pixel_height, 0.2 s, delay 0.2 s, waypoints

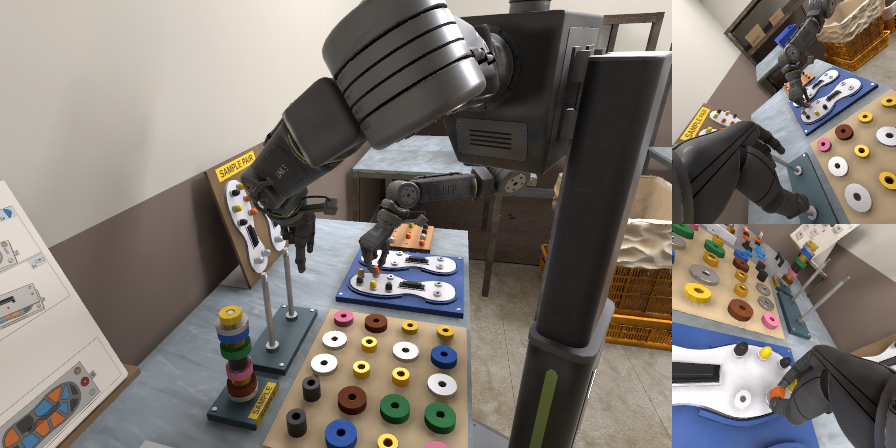R 85 523 911, 0 100 0, -83 0 -56, 4, tips 13 28 103, 13 51 104, 5 38 53, -9 36 47, -19 35 43. L -64 334 630, 0 100 0, -14 0 -99, 38, tips 13 -5 104, 12 -73 105, 5 -36 63, -9 -33 55, -18 -33 50. Base. Camera 572, -1 40 92, 100 3 0

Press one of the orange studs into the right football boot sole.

R375271037500500500496t504528486i506472485m500500499r500499500l501499500 L305255238501500500501t500501500i500499500m500500500r500500500l501500499
